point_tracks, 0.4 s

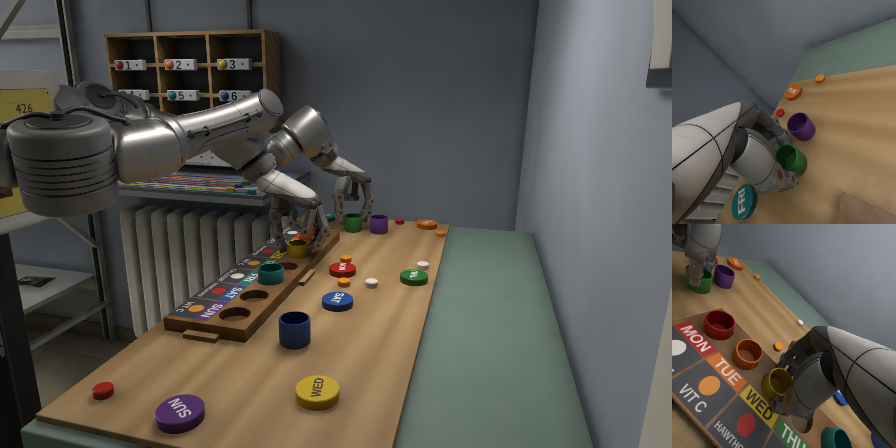R -70 38 928, 0 96 28, 100 1 -4, 36, tips 14 22 134, 26 75 136, 7 73 135, -11 46 60. L 39 -18 1145, 0 96 28, -85 15 -50, 37, tips 14 -23 135, 26 -76 136, 7 -76 136, -11 -43 71. Base. Camera 1208, 0 -96 -28
0: (296.5, 180.3, 0.894)
1: (282.9, 243.3, 0.929)
2: (312.6, 243.7, 0.926)
3: (0.014, 0.022, 0.134)
4: (0.026, 0.075, 0.136)
5: (0.007, 0.073, 0.135)
6: (-0.011, 0.046, 0.060)
10: (352.3, 163.5, 1.112)
11: (341.5, 216.9, 1.131)
12: (362.1, 213.4, 1.160)
13: (0.014, -0.023, 0.135)
14: (0.026, -0.076, 0.136)
15: (0.007, -0.076, 0.136)
16: (-0.011, -0.043, 0.071)
base: (0.000, 0.000, 0.000)

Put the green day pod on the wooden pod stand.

0: (296.5, 173.7, 0.890)
1: (281.8, 237.2, 0.925)
2: (313.8, 237.6, 0.922)
3: (0.014, 0.019, 0.134)
4: (0.026, 0.078, 0.136)
5: (0.007, 0.076, 0.135)
10: (352.3, 163.5, 1.112)
11: (344.5, 216.4, 1.135)
12: (359.2, 213.9, 1.155)
13: (0.015, -0.034, 0.132)
14: (0.025, -0.070, 0.135)
15: (0.007, -0.073, 0.135)
16: (-0.011, -0.043, 0.068)
